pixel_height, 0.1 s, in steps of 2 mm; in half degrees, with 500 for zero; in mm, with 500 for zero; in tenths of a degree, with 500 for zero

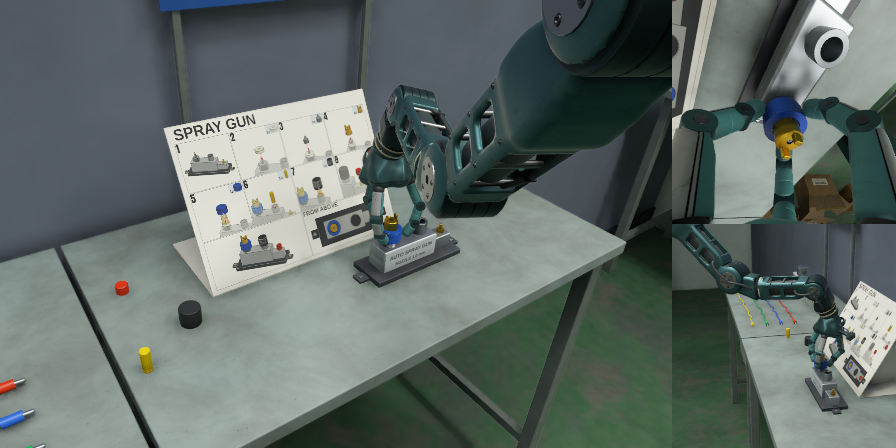R 121 558 865, 12 98 -17, 54 -21 -82, 43, tips 0 -30 153, 26 15 153, -26 15 153. Base. Camera 1498, 2 54 84, 100 -4 0

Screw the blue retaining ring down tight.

R389229470499446500507t500496500i503502499m497502500 B500500500
